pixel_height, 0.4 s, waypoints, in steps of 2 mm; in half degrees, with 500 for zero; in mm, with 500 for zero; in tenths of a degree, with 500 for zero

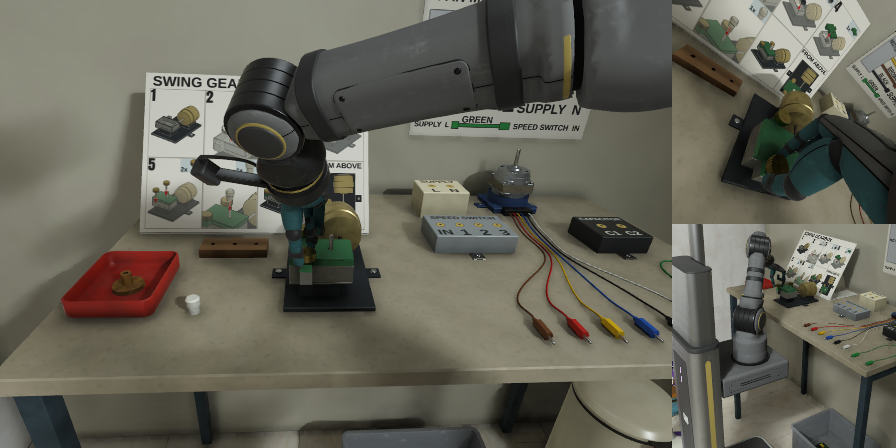R -29 241 426, 0 100 -1, 31 1 95, 13, tips 13 22 104, 12 58 106, 6 38 53. Base. Camera 1179, 2 42 91, 100 -4 0

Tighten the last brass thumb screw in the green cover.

R305252469500393501504t499497500i500501499m500500500
